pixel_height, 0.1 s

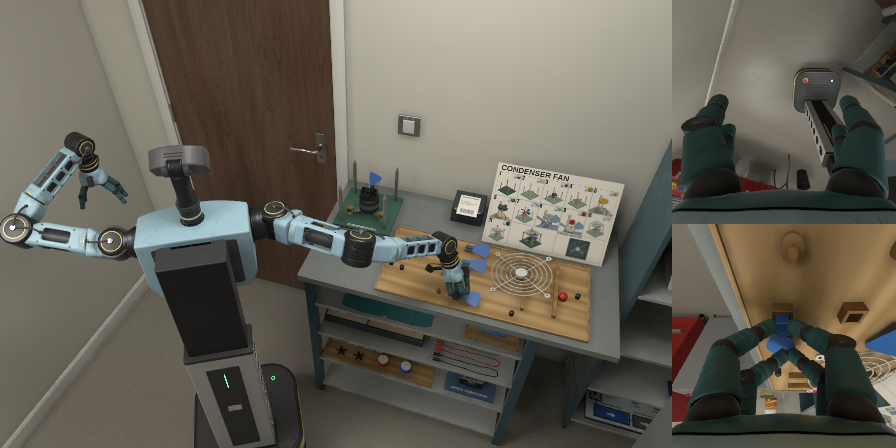R 371 1410 1152, 36 93 -12, 34 -1 94, 9, tips 19 -14 130, 19 11 130, -19 10 130, -19 -1 128. L -817 1142 1361, 0 100 0, 98 0 18, 112, tips 19 66 131, 19 -66 131, -19 -66 131, -19 66 131. Base. Camera 1457, -2 69 73, 100 4 0

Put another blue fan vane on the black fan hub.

R461288061500500500491t500502499i500496498m500496498r500499500 L102199314500500500500r500500500 B500500500
